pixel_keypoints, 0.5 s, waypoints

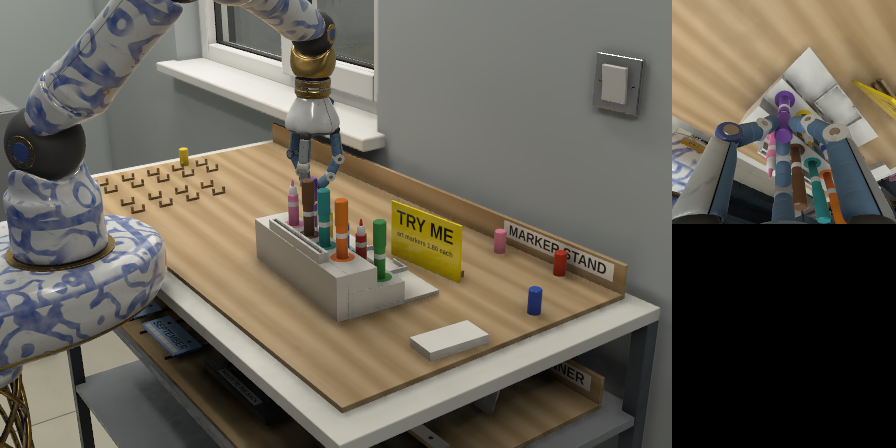R -41 -72 1461, -2 94 35, 71 25 -66, 14, tips 0 -14 146, 11 8 146, -15 7 146. Base. Camera 612, -2 -93 -37

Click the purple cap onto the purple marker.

R476342503472442500479446506t500516491i483489489m521487486 B500500500
